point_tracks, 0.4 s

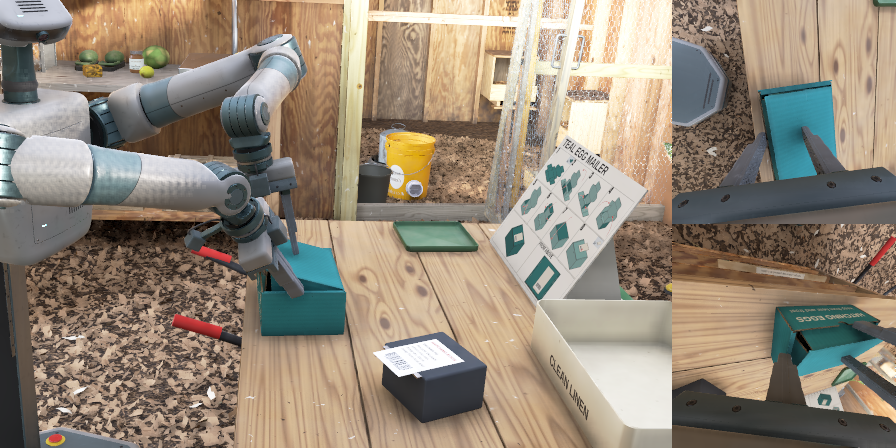R -70 110 1367, 39 63 68, -11 -70 71, 0. L -113 50 1483, 17 92 36, 98 -21 6, 64. Base. Camera 1510, 5 -94 -33
0: (262.1, 244.7, 1.286)
1: (294.2, 292.0, 1.360)
2: (293.4, 283.1, 1.374)
10: (260.3, 189.4, 1.440)
11: (295.9, 245.3, 1.486)
12: (251.3, 254.8, 1.480)
base: (0.000, 0.000, 0.000)

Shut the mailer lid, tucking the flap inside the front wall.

0: (262.4, 249.4, 1.290)
1: (293.5, 297.3, 1.363)
2: (292.8, 288.3, 1.378)
10: (270.3, 192.1, 1.445)
11: (295.5, 252.6, 1.490)
12: (250.2, 255.3, 1.480)
